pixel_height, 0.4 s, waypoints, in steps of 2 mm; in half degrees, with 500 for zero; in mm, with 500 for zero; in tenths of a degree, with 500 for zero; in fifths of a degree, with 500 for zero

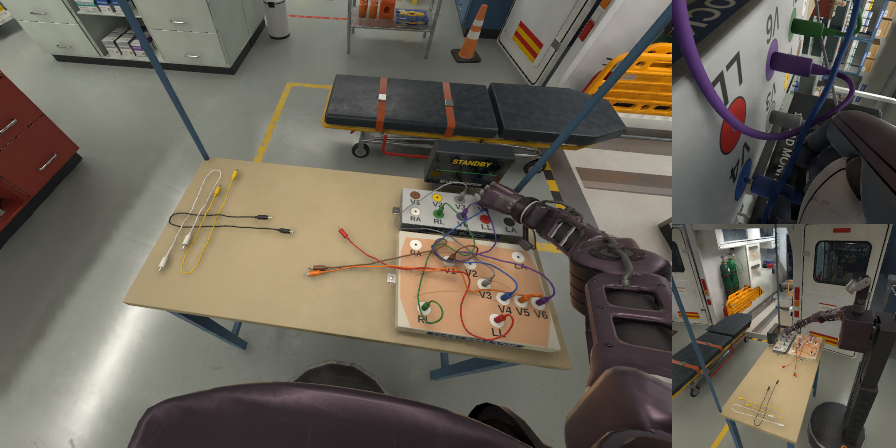R 411 585 476, 21 55 81, -95 -9 31, 2, tips 13 28 90, 16 46 92, 6 38 52, -9 36 47, -18 35 43. Base. Head 8 57. Camera 1495, 0 84 54, 100 0 0

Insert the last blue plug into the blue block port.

R483196450500500499498t505522486i505479483m500500500r500500500l500500500 E500500
